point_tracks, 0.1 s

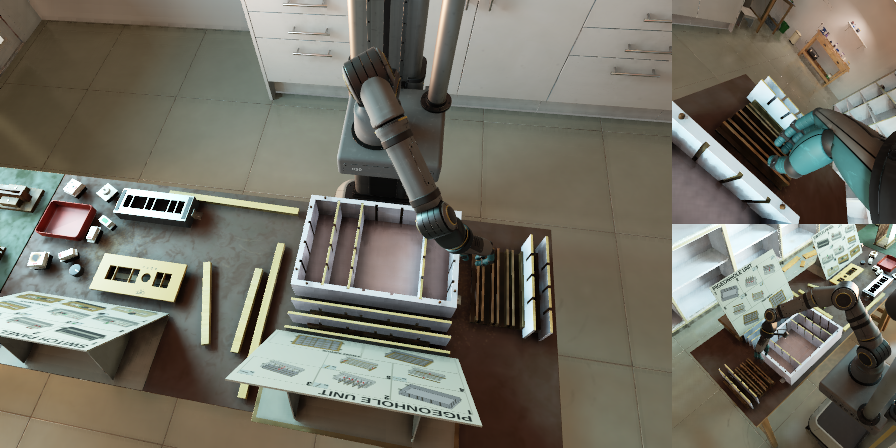R 316 79 1005, 7 46 88, 99 10 -13, 14, tips 13 26 104, 17 53 105, 3 53 105. Base. Camera 1079, -8 -47 -88
0: (483.0, 234.6, 0.899)
1: (463.7, 256.3, 1.008)
2: (478.8, 258.0, 1.003)
3: (0.013, 0.026, 0.104)
4: (0.017, 0.053, 0.105)
5: (0.003, 0.053, 0.105)
base: (0.000, 0.000, 0.000)

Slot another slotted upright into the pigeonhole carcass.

0: (515.7, 241.7, 0.887)
1: (492.8, 262.9, 0.995)
2: (508.6, 264.7, 0.990)
5: (0.003, 0.052, 0.105)
